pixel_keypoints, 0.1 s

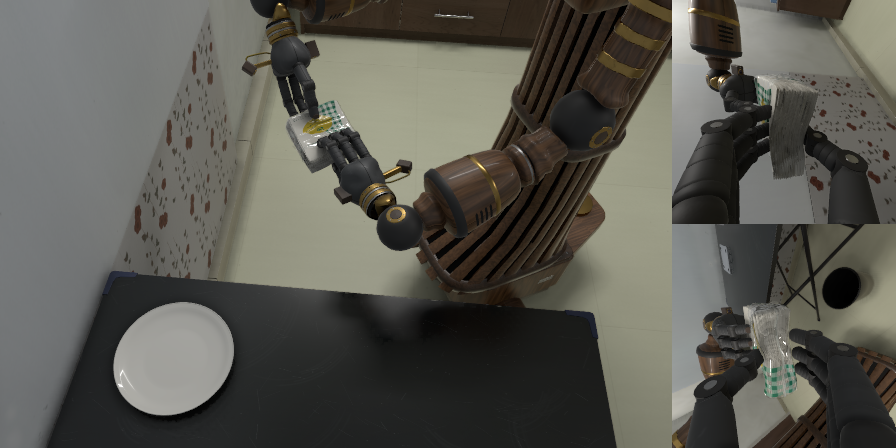R -52 -218 1131, 32 94 9, -26 0 96, 30, tips 0 -32 146, 23 15 148, 0 17 148, -23 19 148. L -3 -140 1092, -46 -63 63, 7 68 73, 27, tips 0 24 145, 23 -20 146, 0 -21 147, -23 -19 146. Camera 1713, 1 -58 -82

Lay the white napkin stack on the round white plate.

R452246498475332507471336493t500512497i500493497m500492498r500492498 L529443501497398496497378506t500486495i500506499m500508498r500506498
